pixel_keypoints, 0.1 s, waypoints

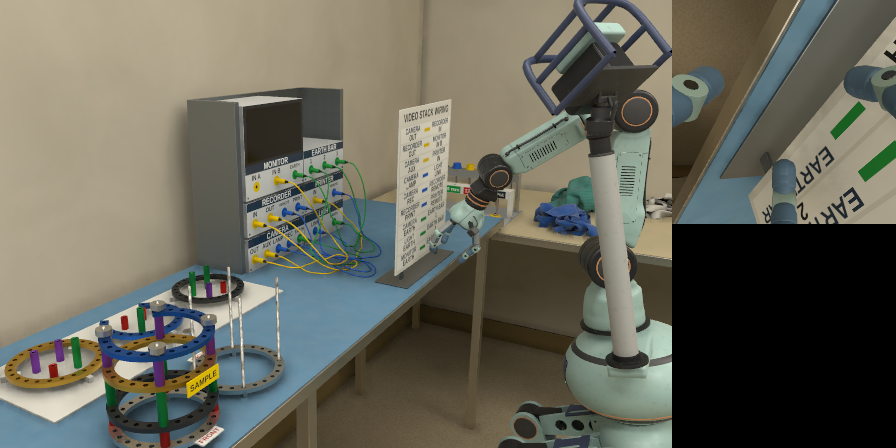R 302 67 1705, -40 79 47, -77 -56 29, 81, tips 0 -48 146, 42 24 147, -42 24 146. Base. Camera 606, 0 -96 -28

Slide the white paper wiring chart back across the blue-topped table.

R624492507617560507588528507t500501500i500500500m500500500 B500500500
